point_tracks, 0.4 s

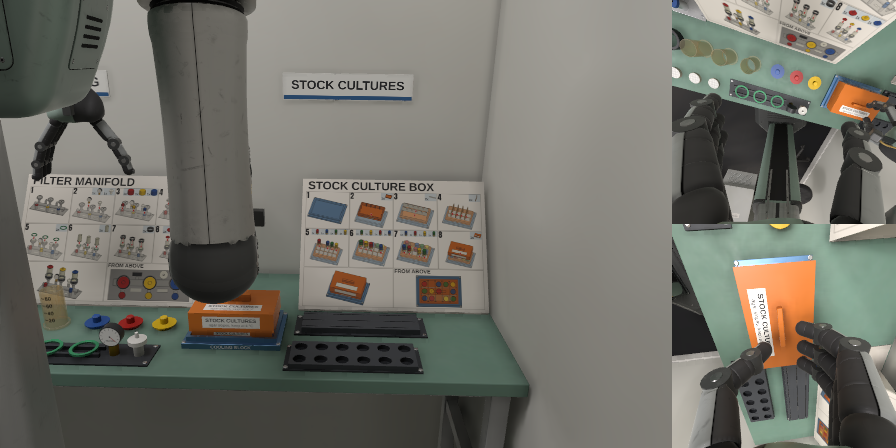R -192 93 959, -2 91 41, 2 -41 91, 27, tips 0 -23 145, 23 21 147, 0 22 147, -23 21 147. L -466 -105 914, -1 95 31, 98 -5 19, 126, tips 0 76 145, 23 -74 147, 0 -74 147, -23 -74 147. Base. Camera 529, 1 -95 -32
0: (232.3, 213.8, 0.910)
1: (233.9, 276.8, 0.937)
2: (238.9, 264.7, 0.980)
3: (0.000, -0.023, 0.145)
4: (0.023, 0.021, 0.147)
5: (0.000, 0.022, 0.147)
6: (-0.023, 0.021, 0.147)
10: (74.2, 100.2, 0.877)
11: (125.8, 165.6, 0.928)
12: (41.0, 167.7, 0.901)
13: (0.000, 0.076, 0.145)
14: (0.023, -0.074, 0.147)
15: (0.000, -0.074, 0.147)
16: (-0.023, -0.074, 0.147)
base: (0.000, 0.000, 0.000)

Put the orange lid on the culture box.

0: (266.2, 201.4, 0.892)
1: (264.9, 271.4, 0.894)
2: (271.4, 253.3, 0.971)
3: (0.000, -0.042, 0.145)
4: (0.023, 0.040, 0.147)
5: (0.000, 0.041, 0.147)
6: (-0.023, 0.040, 0.147)
10: (74.2, 100.2, 0.877)
11: (125.8, 165.6, 0.928)
12: (41.1, 167.7, 0.901)
